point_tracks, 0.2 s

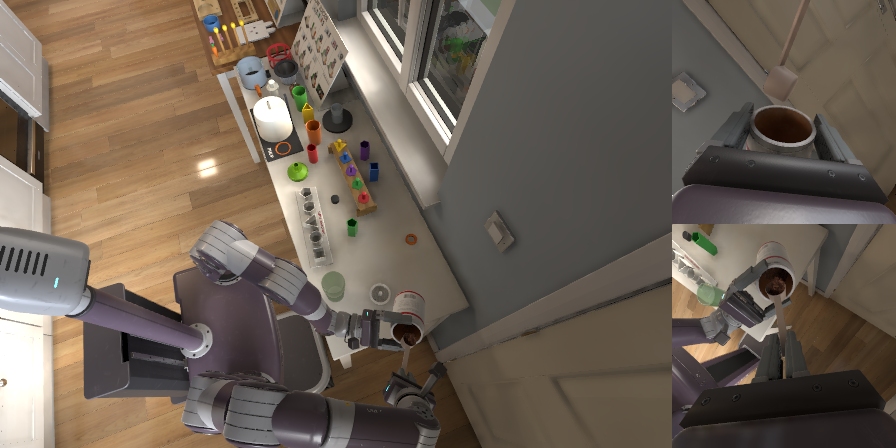R 158 356 833, 9 1 100, 89 44 -8, 11. L 191 298 980, 98 8 -19, 0 91 41, 82. Base. Camera 1228, -5 -43 -90
0: (409.3, 401.5, 0.713)
1: (397.1, 373.2, 0.834)
2: (409.2, 379.5, 0.832)
10: (361.4, 326.2, 1.003)
11: (403.6, 346.6, 1.001)
12: (406.5, 317.3, 0.959)
base: (0.000, 0.000, 0.000)

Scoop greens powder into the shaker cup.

0: (404.7, 416.2, 0.700)
1: (398.2, 381.0, 0.819)
2: (406.2, 385.2, 0.817)
10: (361.4, 326.2, 1.003)
11: (403.7, 345.2, 0.999)
12: (406.4, 318.7, 0.961)
